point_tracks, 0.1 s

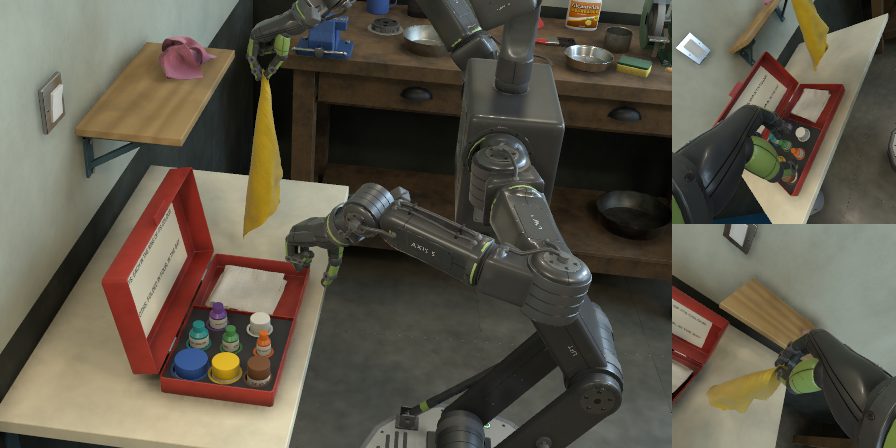R -141 -300 1855, -17 83 53, -97 -23 5, 0, tips 17 45 122, 23 57 125, 6 53 124, -10 43 56, -22 42 51. L -37 80 1582, -12 80 58, 70 48 -52, 40, tips 15 -19 124, 24 -74 125, 6 -75 125, -10 -40 66, -22 -39 60. Base. Camera 1965, 5 -85 -53
0: (272.5, 15.6, 1.792)
1: (269.1, 73.9, 1.855)
2: (259.4, 71.6, 1.856)
3: (0.017, 0.045, 0.122)
4: (0.023, 0.057, 0.125)
5: (0.006, 0.053, 0.124)
6: (-0.010, 0.043, 0.056)
7: (-0.022, 0.042, 0.051)
10: (321.0, 212.9, 1.512)
11: (325.5, 279.2, 1.566)
12: (301.1, 261.2, 1.597)
13: (0.015, -0.019, 0.124)
14: (0.024, -0.074, 0.125)
15: (0.006, -0.075, 0.125)
16: (-0.010, -0.040, 0.066)
17: (-0.022, -0.039, 0.060)
base: (0.000, 0.000, 0.000)

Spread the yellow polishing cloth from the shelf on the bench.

0: (271.9, 14.7, 1.790)
1: (268.6, 73.1, 1.853)
2: (259.3, 70.4, 1.856)
3: (0.018, 0.058, 0.116)
4: (0.022, 0.048, 0.122)
5: (0.006, 0.046, 0.120)
7: (-0.021, 0.041, 0.051)
10: (321.1, 212.7, 1.512)
11: (325.5, 279.0, 1.566)
12: (301.1, 261.1, 1.598)
14: (0.023, -0.074, 0.125)
15: (0.006, -0.074, 0.125)
16: (-0.010, -0.040, 0.067)
17: (-0.021, -0.039, 0.060)
